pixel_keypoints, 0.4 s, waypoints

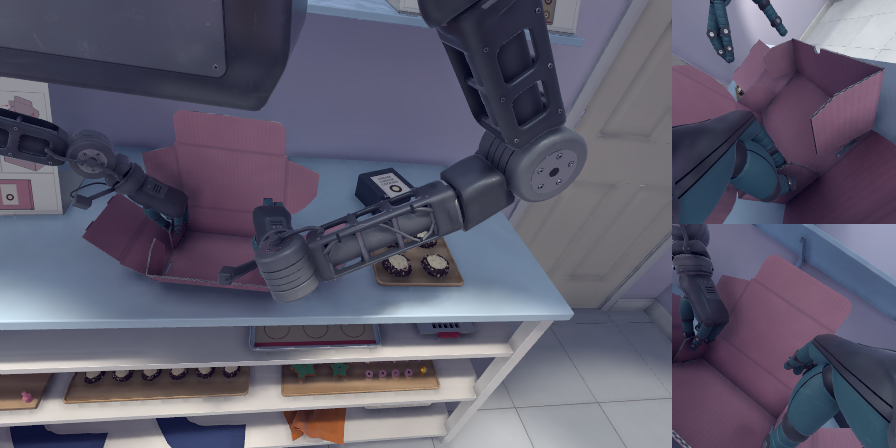R -141 33 706, -25 37 90, -12 -93 35, 96, tips 15 -12 123, 21 104 125, 4 106 125, -12 107 122. L -353 12 810, -12 57 81, -99 -12 -6, 0, tips 15 -39 124, 17 -51 125, 6 -45 62, -10 -43 56. Base. Camera 624, 13 -76 -64

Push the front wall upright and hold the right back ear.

R435556512424609529439522511t500500500i500502500m500501500r500500500 L325457504334508503343509503t504478491i504522489m500500500r500500500 B500500500
